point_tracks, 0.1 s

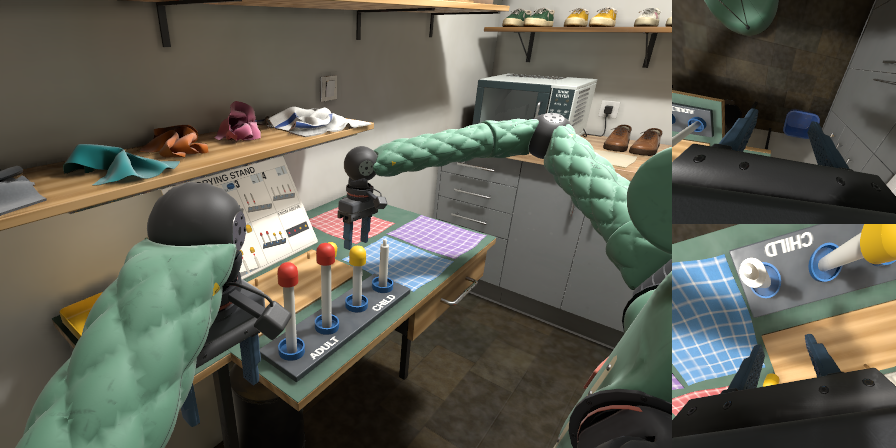R 54 45 1141, -4 93 36, -67 24 -70, 58. L -132 193 496, 0 91 42, -68 31 -67, 71. Base. Camera 645, 0 -91 -42
0: (358.2, 197.0, 1.097)
1: (364.4, 236.2, 1.168)
2: (345.7, 244.1, 1.114)
10: (208.4, 304.2, 0.446)
11: (185.4, 414.1, 0.466)
12: (252.8, 369.2, 0.526)
base: (0.000, 0.000, 0.000)

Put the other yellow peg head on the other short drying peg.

0: (360.1, 203.0, 1.137)
1: (364.4, 241.3, 1.206)
2: (346.5, 248.1, 1.150)
10: (208.6, 304.2, 0.446)
11: (185.5, 414.2, 0.465)
12: (252.9, 369.3, 0.526)
